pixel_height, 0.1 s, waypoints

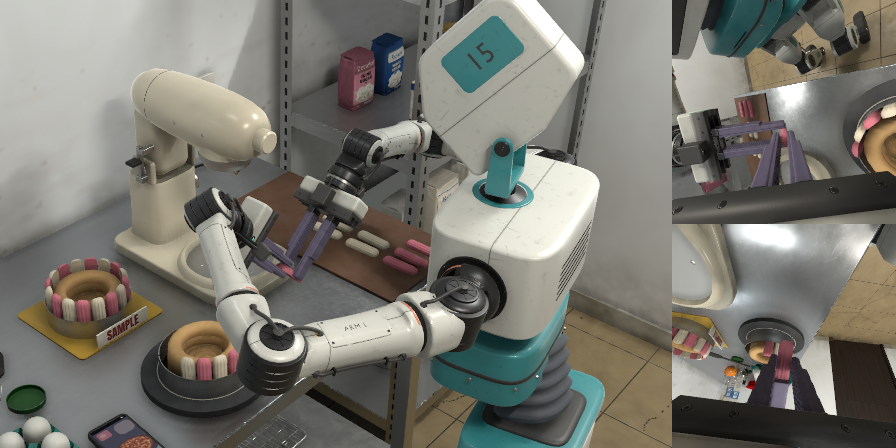R -43 1051 1496, -47 67 -58, 78 0 -63, 24. L -63 1028 1472, 42 75 52, -47 67 -58, 12. Camera 1204, 2 54 84, 100 -3 0

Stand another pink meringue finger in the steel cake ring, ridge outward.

R292268154500500500505 L280265176499500500499
